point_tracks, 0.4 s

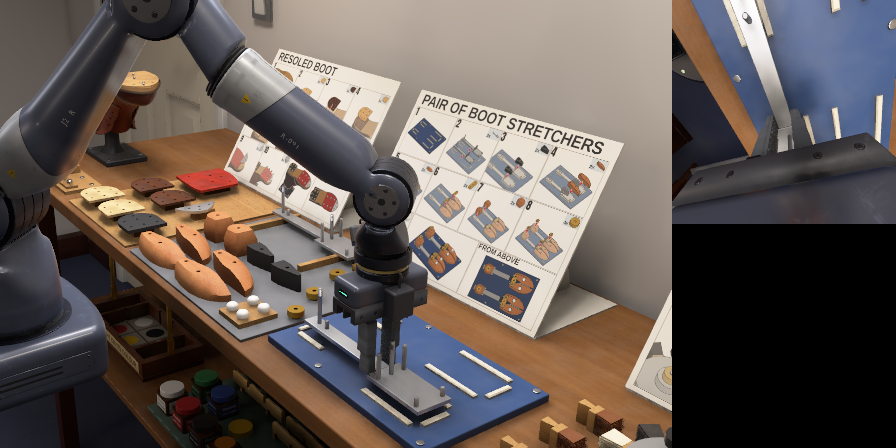R 52 170 1066, -3 93 36, 82 -19 54, 21. Base. Camera 577, 2 -93 -36
0: (381.1, 271.6, 1.023)
1: (363.4, 363.3, 1.055)
2: (389.6, 354.4, 1.077)
base: (0.000, 0.000, 0.000)

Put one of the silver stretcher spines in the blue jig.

0: (379.5, 273.4, 1.025)
1: (368.7, 362.5, 1.063)
2: (381.3, 358.1, 1.074)
